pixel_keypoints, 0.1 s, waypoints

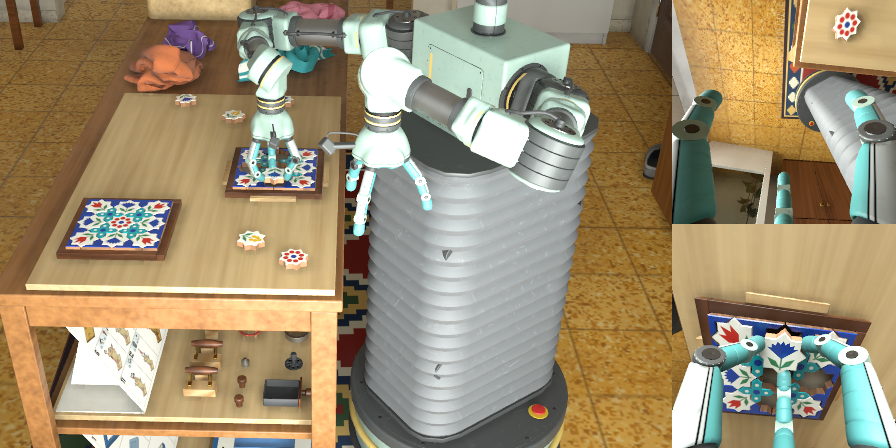R -137 -116 1960, -1 84 54, -92 -22 33, 45, tips 0 -32 147, 26 15 147, -26 15 146. L 73 -33 1523, -1 84 54, -56 -45 69, 142, tips 0 82 147, 71 -41 147, -71 -41 147. Base. Camera 1018, 1 -84 -54

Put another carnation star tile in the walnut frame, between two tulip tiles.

R435347499447424500427417498t500508498i496494498m503494498 L544376500514439500571501500 B501500499
